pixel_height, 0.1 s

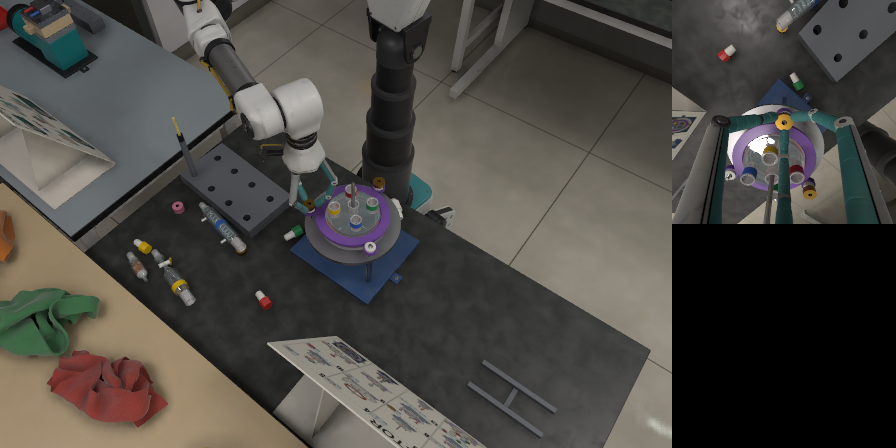R -83 950 709, 0 100 -1, 45 0 89, 22, tips 0 -17 199, 15 9 199, -15 9 200. Base. Camera 1130, -2 82 57, 100 2 0

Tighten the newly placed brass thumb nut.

R308203179500576500485t500515495i482491493m519487492 B500500500
